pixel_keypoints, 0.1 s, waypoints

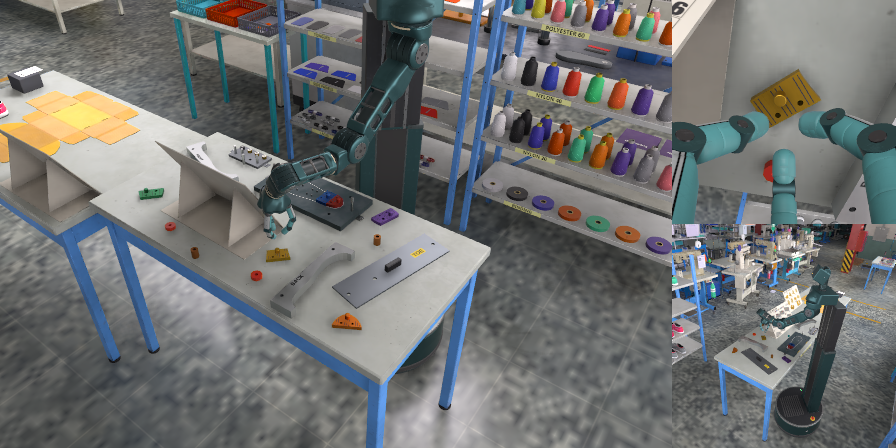R -183 20 1752, 1 78 62, 60 49 -63, 27, tips 0 -22 152, 19 11 152, -18 11 152. Base. Camera 1204, -1 -78 -62

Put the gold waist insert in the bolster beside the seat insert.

R438471509436511510446524507t500501500i500499500m500500500 B500500500
